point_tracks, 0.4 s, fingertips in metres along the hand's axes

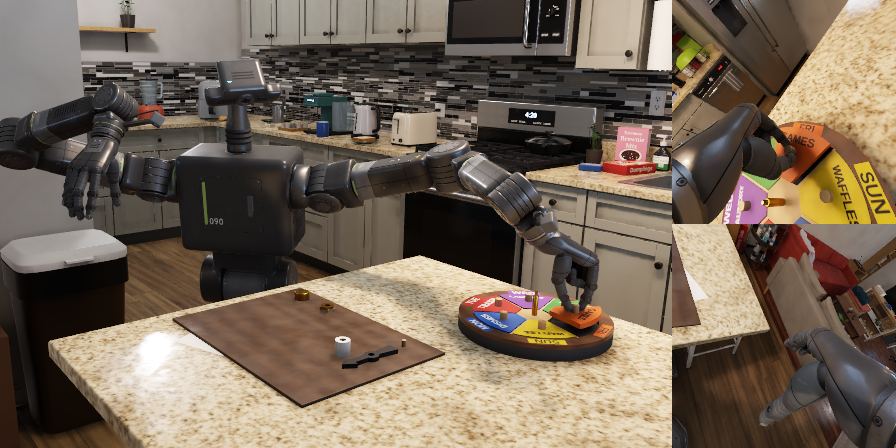R -468 -34 1358, -2 97 24, -20 23 -95, 96, tips 15 -12 123, 21 106 124, 4 106 125, -13 107 122, -28 104 102. L 426 141 1207, 6 98 19, -99 8 -10, 3, tips 15 -33 124, 16 -57 125, 7 -45 63, -11 -43 56, -22 -42 51. Base. Camera 484, 1 -97 -23
0: (97.1, 146.0, 1.330)
1: (115.9, 200.1, 1.414)
2: (85.2, 212.1, 1.303)
3 thumb: (0.015, -0.012, 0.123)
4 index: (0.021, 0.106, 0.124)
5 middle: (0.004, 0.106, 0.125)
6 ring: (-0.013, 0.107, 0.122)
7 little: (-0.028, 0.104, 0.102)
10: (574.9, 236.4, 1.184)
11: (568.5, 302.9, 1.205)
12: (580.8, 301.7, 1.208)
13 thumb: (0.015, -0.033, 0.124)
14 index: (0.016, -0.057, 0.125)
15 middle: (0.007, -0.045, 0.063)
16 ring: (-0.011, -0.043, 0.056)
17 little: (-0.022, -0.042, 0.051)
base: (0.000, 0.000, 0.000)

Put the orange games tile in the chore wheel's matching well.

0: (97.0, 146.1, 1.330)
1: (115.8, 200.1, 1.414)
2: (85.2, 212.1, 1.303)
10: (571.8, 242.8, 1.191)
11: (567.7, 309.2, 1.210)
12: (578.2, 307.8, 1.213)
13 thumb: (0.017, -0.044, 0.121)
14 index: (0.018, -0.047, 0.122)
16 ring: (-0.011, -0.044, 0.055)
